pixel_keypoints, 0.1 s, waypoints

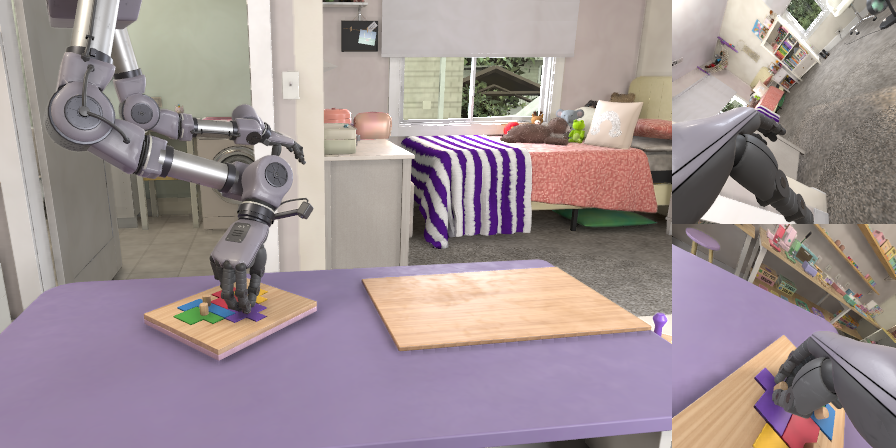R -151 134 906, 0 96 27, -41 25 -88, 6, tips 15 36 124, 21 58 125, 5 57 124, -12 43 56, -28 40 51. L -160 -189 1741, 8 81 58, -80 40 -45, 96, tips 15 12 123, 26 -105 124, 5 -106 125, -16 -106 122, -40 -102 103. Base. Camera 413, -1 -96 -27

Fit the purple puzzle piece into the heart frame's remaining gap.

R408515501414612497408619503t500501500i500499500m500500500r500499501l500500500 L445363500435422500465403500 B500500500
